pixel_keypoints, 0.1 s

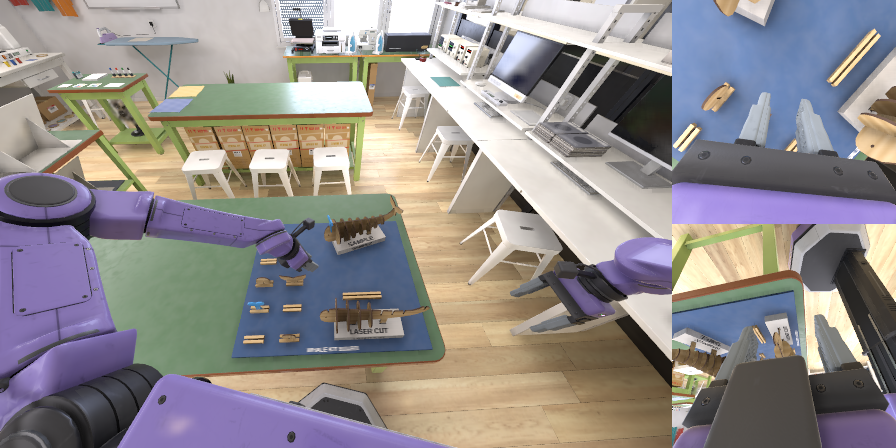R 444 198 516, -42 61 67, 4 75 -66, 70. L -82 121 707, 35 43 83, 55 62 -56, 33. Base. Camera 761, 0 -66 -75

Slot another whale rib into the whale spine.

R751593500 L441523572466557548461535559 B500500500
